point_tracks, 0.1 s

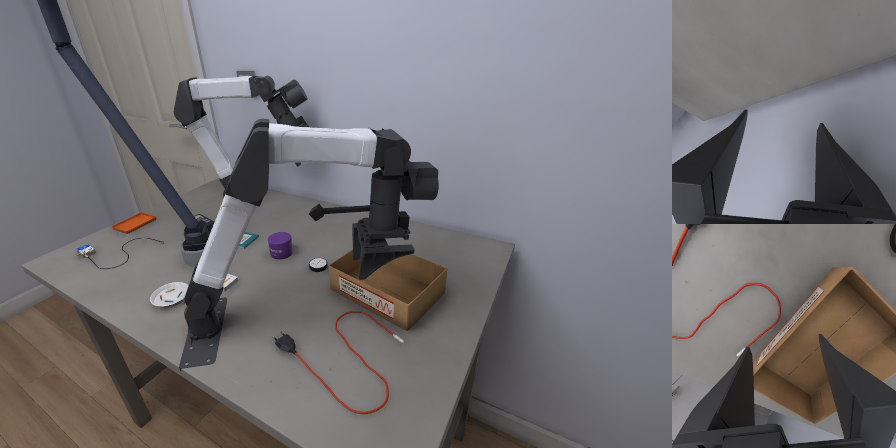R 48 84 759, -2 90 44, -12 -44 89, 72. L -129 -206 1196, 52 79 33, -14 -29 94, 75. Camera 558, -5 -88 -48
0: (360.9, 210.9, 0.706)
1: (362.1, 276.1, 0.718)
2: (354.1, 252.4, 0.800)
10: (274.7, 128.3, 1.157)
11: (295.1, 158.4, 1.241)
12: (296.3, 162.2, 1.152)

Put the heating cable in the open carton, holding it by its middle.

0: (363.3, 216.9, 0.689)
1: (361.9, 282.4, 0.704)
2: (358.8, 259.1, 0.781)
